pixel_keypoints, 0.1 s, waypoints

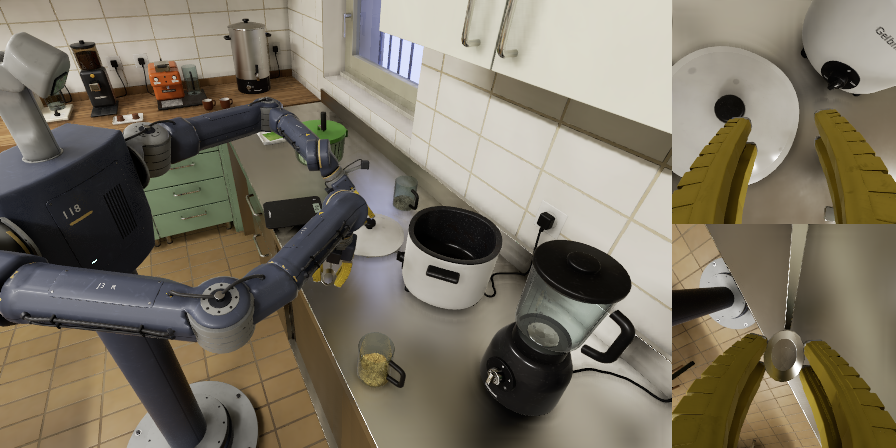R -20 142 975, -17 73 66, 97 22 0, 35. L 88 -27 1142, 58 72 39, 23 31 -92, 60. Camera 802, 0 -79 -61

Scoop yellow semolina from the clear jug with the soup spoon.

R514541456494580463510591459 L497453480528496470520495461
